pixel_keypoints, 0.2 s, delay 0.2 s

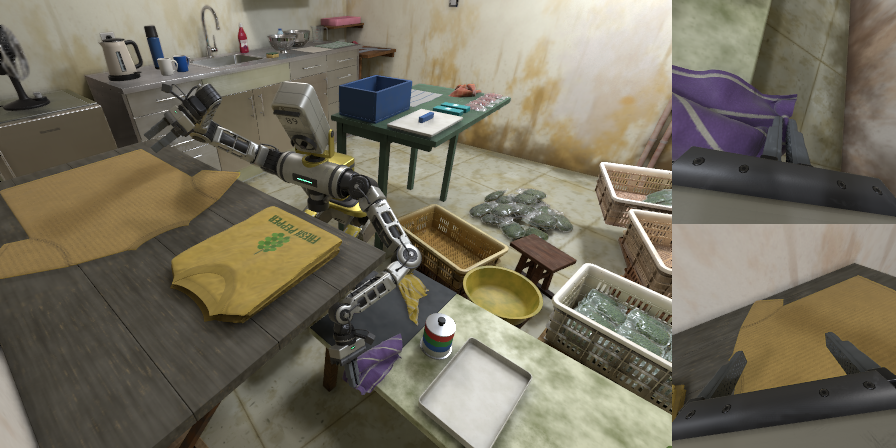R -537 -243 1018, -74 66 -12, -54 -47 69, 110. L 54 471 1039, 19 98 0, -70 14 -71, 7. Base. Camera 1003, -2 -83 -56

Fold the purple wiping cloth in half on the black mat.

R350337500 L508676497514737500518733494 B500500500
